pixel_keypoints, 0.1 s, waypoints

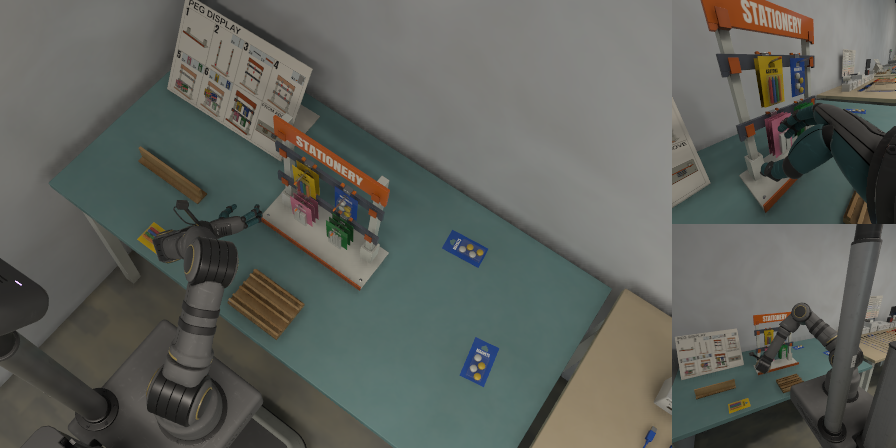R -223 -37 1686, 29 -48 83, 96 12 -27, 49, tips 12 9 105, 20 69 105, 5 70 105. Base. Camera 2453, 4 -43 -90

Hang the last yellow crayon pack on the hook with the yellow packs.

R373507506376484512402480515t500500500i500501500m501500500 B499499500
